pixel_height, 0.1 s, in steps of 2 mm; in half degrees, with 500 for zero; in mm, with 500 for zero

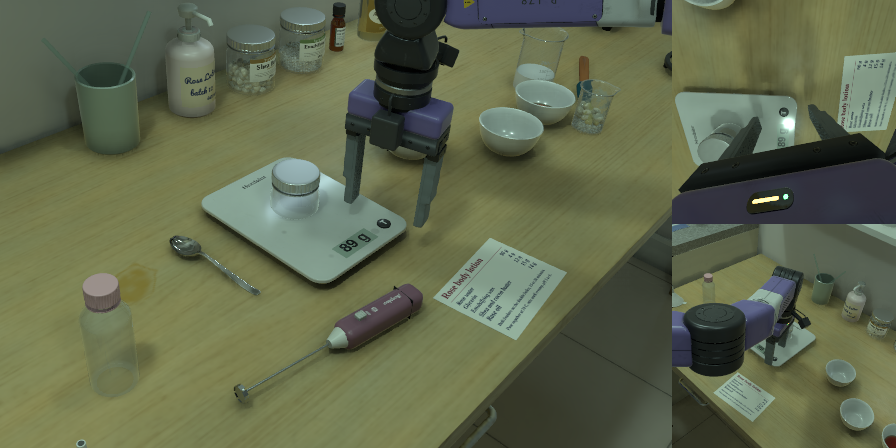R 100 533 756, -1 100 0, 90 0 -44, 81. Camera 1335, 4 60 80, 100 -7 0

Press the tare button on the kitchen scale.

R385205399500500500461
